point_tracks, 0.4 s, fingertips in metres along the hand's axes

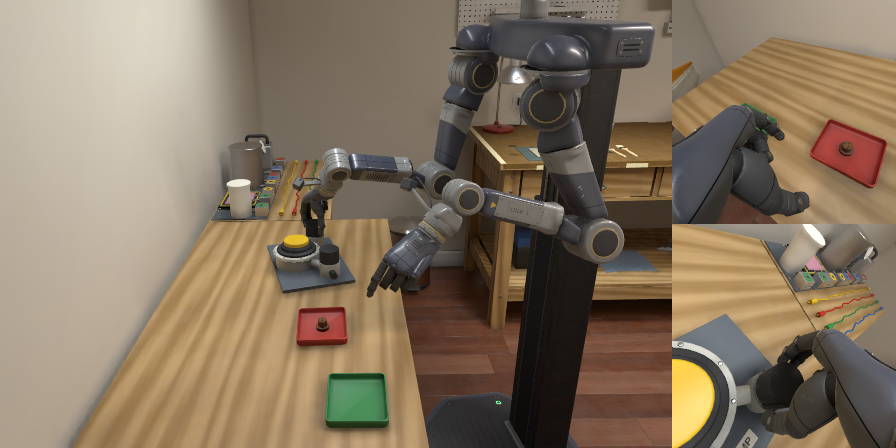R -62 7 1573, 3 92 39, -52 -31 80, 57, tips 15 10 124, 24 83 126, 6 83 125, -10 40 58, -22 41 52. L 97 121 1121, -35 71 61, 61 -33 73, 47, tips 16 -4 124, 16 -89 126, 6 -43 74, -10 -40 65, -21 -39 59. Base. Camera 692, -3 -92 -39
0: (311.3, 186.0, 1.527)
1: (320.0, 229.8, 1.542)
2: (307.0, 221.3, 1.604)
3 thumb: (0.015, 0.010, 0.124)
4 index: (0.024, 0.083, 0.126)
5 middle: (0.006, 0.083, 0.125)
6 ring: (-0.010, 0.040, 0.058)
7 little: (-0.022, 0.041, 0.052)
10: (407.4, 241.8, 1.047)
11: (390.9, 275.7, 1.145)
12: (373.1, 288.9, 1.096)
13 thumb: (0.016, -0.004, 0.124)
14 index: (0.016, -0.089, 0.126)
15 middle: (0.006, -0.043, 0.074)
16 ring: (-0.010, -0.040, 0.065)
17 little: (-0.021, -0.039, 0.059)
base: (0.000, 0.000, 0.000)

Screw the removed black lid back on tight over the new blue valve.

0: (311.4, 185.5, 1.526)
1: (326.5, 225.4, 1.567)
2: (300.5, 224.7, 1.579)
3 thumb: (0.015, 0.011, 0.124)
5 middle: (0.006, 0.082, 0.125)
6 ring: (-0.010, 0.040, 0.064)
7 little: (-0.021, 0.040, 0.058)
10: (407.8, 241.4, 1.048)
11: (391.2, 275.4, 1.145)
12: (373.5, 288.6, 1.097)
13 thumb: (0.015, -0.004, 0.125)
15 middle: (0.006, -0.044, 0.074)
16 ring: (-0.010, -0.040, 0.066)
17 little: (-0.021, -0.039, 0.058)
